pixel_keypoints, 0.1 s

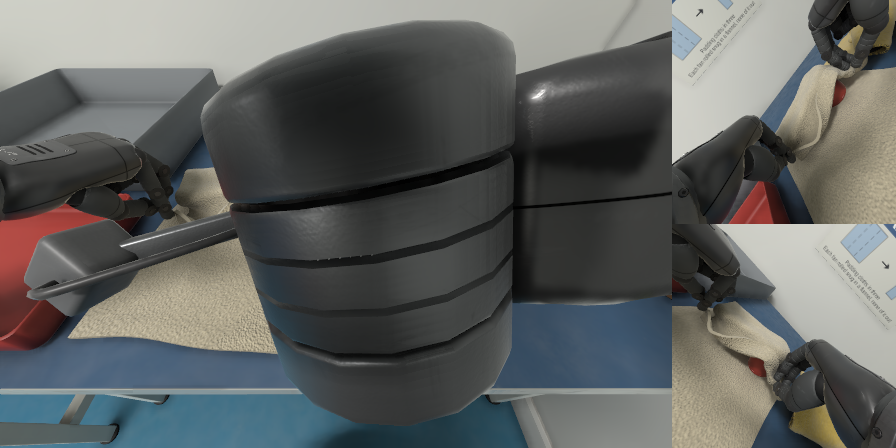R -34 -21 285, -1 36 93, -26 -90 35, 0, tips 18 40 123, 24 53 124, 6 47 125, -10 43 56, -22 42 51. L -223 -20 302, 0 36 93, -40 85 -33, 0, tips 14 -53 119, 23 -44 124, 5 -55 123, -10 -43 56, -22 -42 51. Base. Head 0 20. Camera 1032, 0 -66 -75

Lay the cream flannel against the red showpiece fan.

R454371505t499512494i498500499m499500496r500499502l501499502 L223384494t503500498i499499499m501499499r500501502l500500502 B500500500
